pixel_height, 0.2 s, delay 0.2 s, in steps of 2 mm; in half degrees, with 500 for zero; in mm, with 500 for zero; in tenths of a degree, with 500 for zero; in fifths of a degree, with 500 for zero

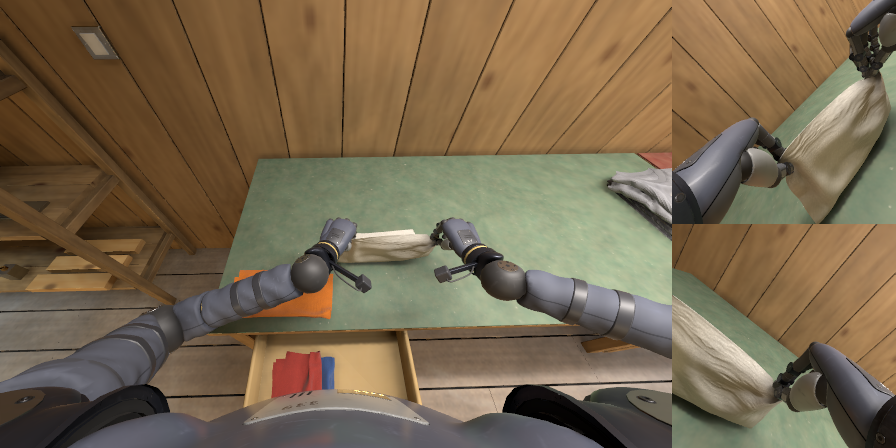R 279 518 358, -5 88 47, -9 -47 88, 0, tips 15 40 125, 21 48 125, 8 49 127, -12 47 122, -28 49 109. L 39 519 352, 19 88 43, -36 47 -80, 0, tips 14 -40 125, 21 -50 126, 8 -48 125, -13 -47 122, -27 -49 110. Base. Head 0 52. Camera 1453, 0 79 62, 100 0 0

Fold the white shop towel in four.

R435259447499498499500t505535482i497482491m497488493r500500500l500500500 L349261447499505500500t505465482i498520490m497510495r500499500l500500500 B500500500
